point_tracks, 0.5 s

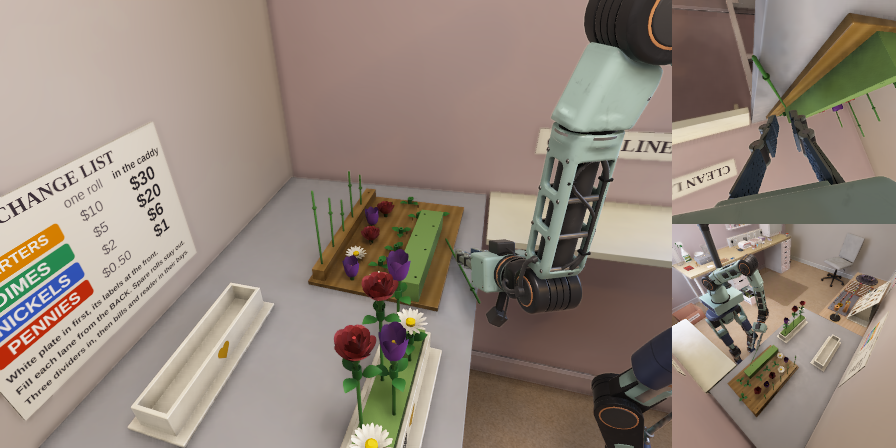R 282 67 859, -7 -9 99, -100 7 -6, 22. Base. Camera 615, -8 -84 -54
0: (494.4, 265.7, 0.740)
1: (478.1, 254.1, 0.860)
2: (458.7, 255.5, 0.858)
base: (0.000, 0.000, 0.000)

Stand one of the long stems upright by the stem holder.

0: (492.1, 276.0, 0.751)
1: (477.1, 261.3, 0.871)
2: (457.9, 263.8, 0.869)
